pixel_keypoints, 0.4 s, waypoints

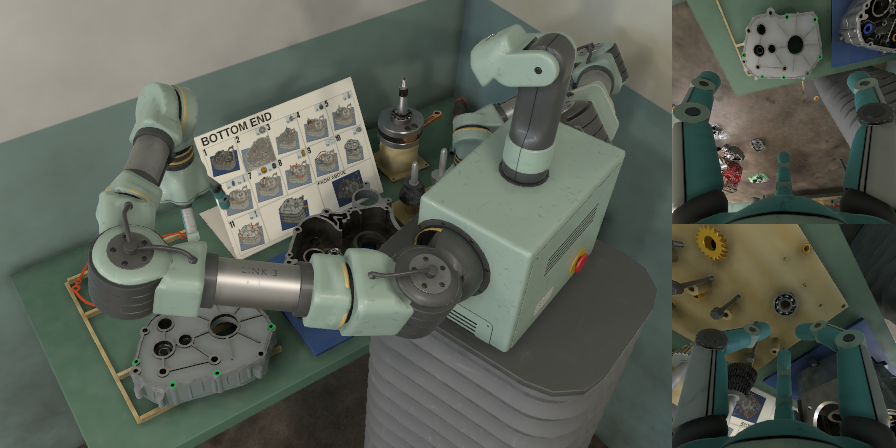R 281 -21 1743, 0 71 71, -65 54 -54, 32, tips 0 -26 144, 20 12 143, -20 12 143. L -245 8 1263, -1 71 70, 65 -54 54, 142, tips 0 82 147, 71 -41 147, -71 -41 147. Base. Camera 1295, 0 -71 -70

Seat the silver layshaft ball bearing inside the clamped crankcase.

R633453519633498520618522516t500493503i508504504m492504504 L342424500 B500500500
